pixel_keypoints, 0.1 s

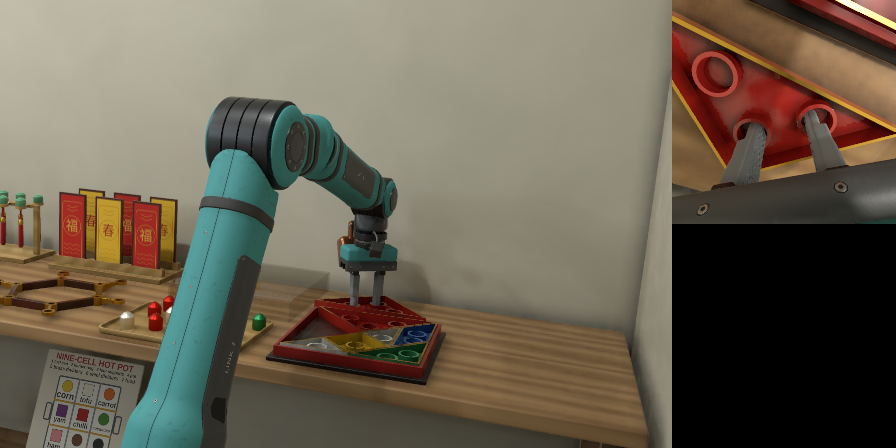R 61 164 1626, -7 98 18, -94 0 -34, 38. Camera 468, 7 -98 -18

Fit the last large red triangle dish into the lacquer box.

R533514497541598496517599498
